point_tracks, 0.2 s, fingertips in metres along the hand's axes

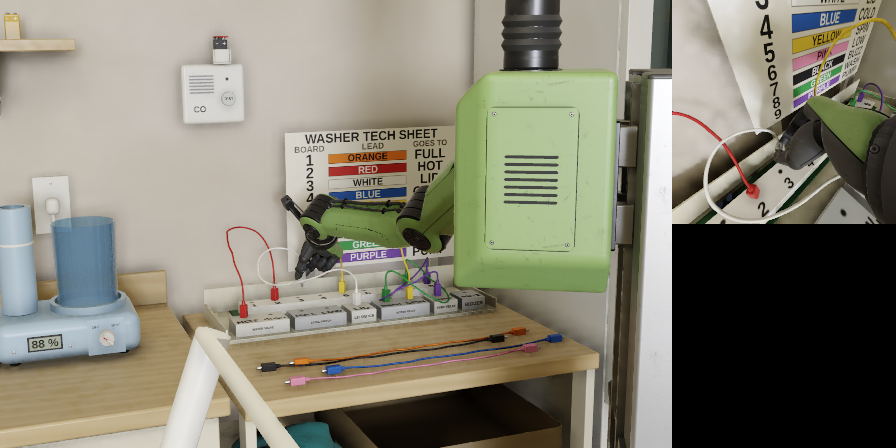R -67 102 1910, -47 73 49, 59 -16 79, 3, tips 15 33 124, 16 58 125, 7 44 66, -10 41 59. Base. Camera 542, -1 -98 -19
0: (329.9, 229.9, 1.850)
1: (299.8, 272.2, 1.901)
2: (306.4, 270.1, 1.919)
3 thumb: (0.015, 0.033, 0.124)
4 index: (0.016, 0.058, 0.125)
5 middle: (0.007, 0.044, 0.066)
6 ring: (-0.010, 0.041, 0.059)
base: (0.000, 0.000, 0.000)

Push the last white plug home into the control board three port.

0: (329.7, 232.9, 1.847)
1: (299.1, 274.6, 1.898)
2: (304.9, 272.6, 1.914)
3 thumb: (0.016, 0.038, 0.123)
4 index: (0.016, 0.053, 0.124)
6 ring: (-0.010, 0.042, 0.058)
